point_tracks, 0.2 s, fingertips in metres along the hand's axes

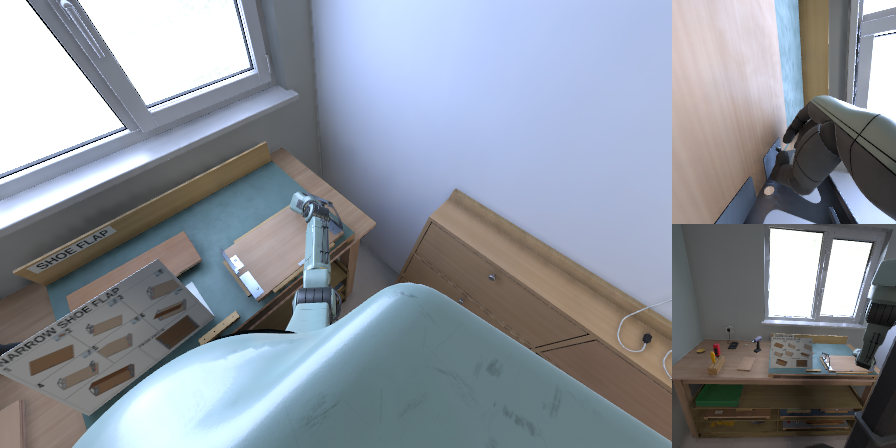R -116 -77 1097, 28 -9 96, -90 -37 23, 6, tips 23 38 129, 24 75 131, 8 52 89, -13 48 79. Base. Head -52 55. Camera 933, 0 -57 -82
0: (296.8, 206.1, 0.982)
1: (311.2, 206.5, 1.094)
2: (305.9, 204.3, 1.100)
3 thumb: (0.023, 0.038, 0.129)
4 index: (0.024, 0.075, 0.131)
5 middle: (0.008, 0.052, 0.089)
6 ring: (-0.013, 0.048, 0.079)
base: (0.000, 0.000, 0.000)
head: (-0.905, 0.967)

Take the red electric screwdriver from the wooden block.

0: (296.4, 205.5, 0.978)
1: (310.9, 205.9, 1.089)
2: (305.6, 203.8, 1.095)
5 middle: (0.008, 0.052, 0.088)
